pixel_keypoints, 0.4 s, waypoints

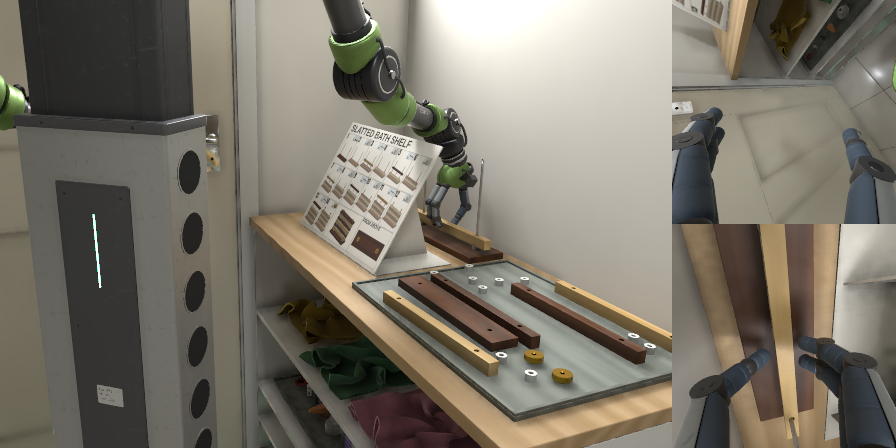R 268 -6 1561, -17 97 18, -89 -7 -46, 30, tips 0 -24 145, 12 23 146, -12 23 147. L -418 13 1399, 33 43 84, -30 89 -34, 126, tips 0 75 145, 12 -74 147, -12 -74 147. Base. Camera 475, 2 -96 -28

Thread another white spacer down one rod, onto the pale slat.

R618387481615461481601459483t500503500i500498500m500498500 L276470500296553500323464500t500500500i500500500m500500500 B500500500
